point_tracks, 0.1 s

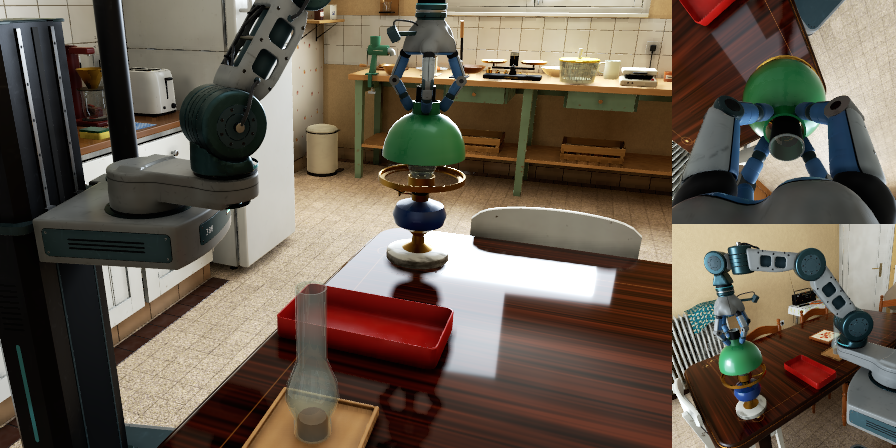R 181 -244 1207, 0 94 35, 13 -34 93, 49, tips 0 -32 156, 33 0 157, 0 36 157, -35 0 157. Base. Camera 526, 0 -94 -35
0: (428.6, 39.2, 1.166)
1: (425.3, 104.3, 1.175)
2: (425.1, 99.0, 1.239)
3: (0.000, -0.032, 0.156)
4: (0.033, 0.000, 0.157)
5: (0.000, 0.036, 0.157)
6: (-0.035, 0.000, 0.157)
base: (0.000, 0.000, 0.000)

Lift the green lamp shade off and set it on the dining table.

0: (428.7, 26.8, 1.159)
1: (425.4, 91.8, 1.175)
2: (425.2, 88.1, 1.226)
3: (0.000, -0.019, 0.151)
4: (0.009, 0.000, 0.147)
5: (0.000, 0.011, 0.147)
6: (-0.010, 0.000, 0.147)
